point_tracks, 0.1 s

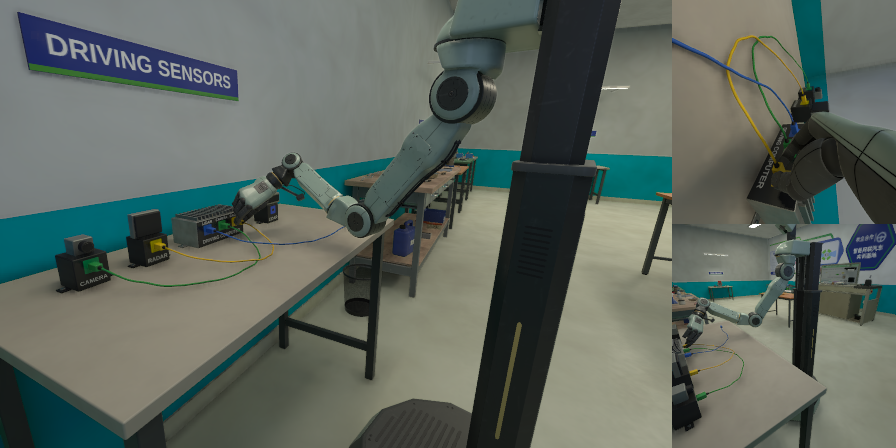R -329 -16 1126, -61 63 48, -45 22 -87, 2, tips 21 43 149, 21 73 151, 8 54 76, -13 52 67. Base. Camera 351, 3 -96 -26
0: (257.4, 195.1, 1.069)
1: (242.5, 217.7, 1.135)
2: (238.1, 219.0, 1.117)
3: (0.021, 0.043, 0.149)
4: (0.021, 0.073, 0.151)
5: (0.008, 0.054, 0.076)
6: (-0.013, 0.052, 0.067)
base: (0.000, 0.000, 0.000)

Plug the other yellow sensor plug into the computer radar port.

0: (256.5, 195.0, 1.071)
1: (241.4, 217.5, 1.137)
2: (237.4, 218.7, 1.120)
3: (0.023, 0.064, 0.141)
4: (0.025, 0.051, 0.142)
6: (-0.013, 0.052, 0.068)
